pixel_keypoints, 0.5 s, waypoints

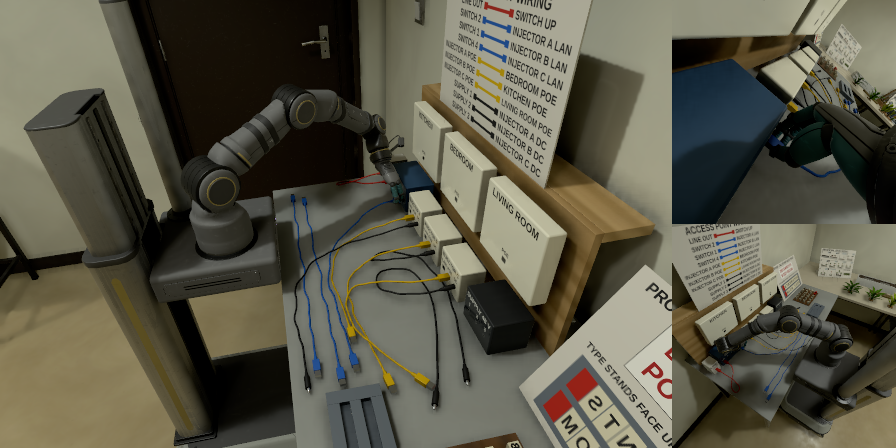R 177 -76 1233, 21 80 57, 17 54 -82, 8, tips 13 30 104, 23 50 105, 6 50 105. Base. Camera 1455, -7 -81 -58

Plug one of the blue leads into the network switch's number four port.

R556405503560456501563461507t506539475i493479490m497479488 B500500500
